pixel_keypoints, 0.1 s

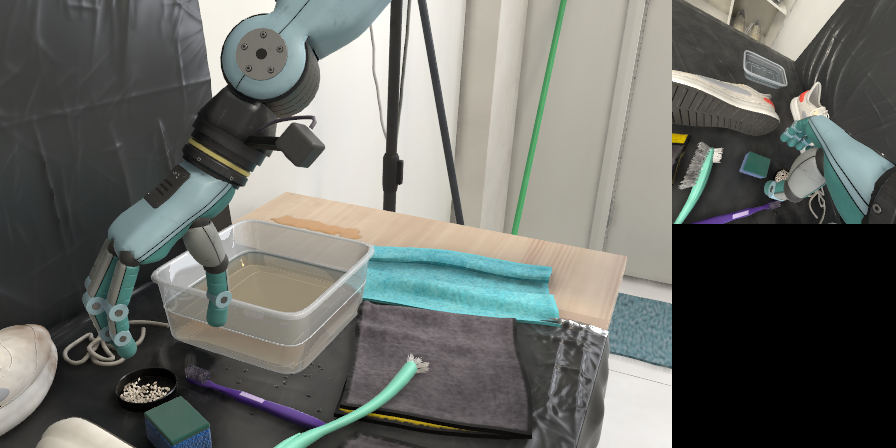R -142 87 574, 0 92 39, -86 20 -47, 64, tips 15 7 125, 21 87 126, 4 87 125, -12 88 122, -26 86 110. Camera 428, 0 -92 -39

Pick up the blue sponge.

R321455500384628502285670498t500500500i500500500m500501500r500500500l499504499
